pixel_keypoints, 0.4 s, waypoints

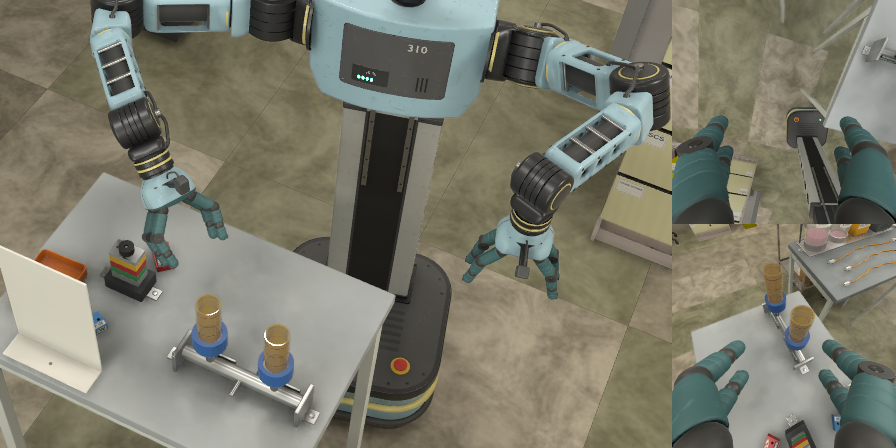R -236 35 1836, 38 89 27, -77 46 -43, 80, tips 18 -48 131, 19 48 131, -19 48 131, -19 -49 131. L 274 79 1746, -7 62 78, -98 -19 7, 112, tips 19 66 131, 19 -66 131, -19 -66 131, -19 66 131. Base. Camera 1720, 7 -62 -78

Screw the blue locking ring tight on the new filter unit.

done
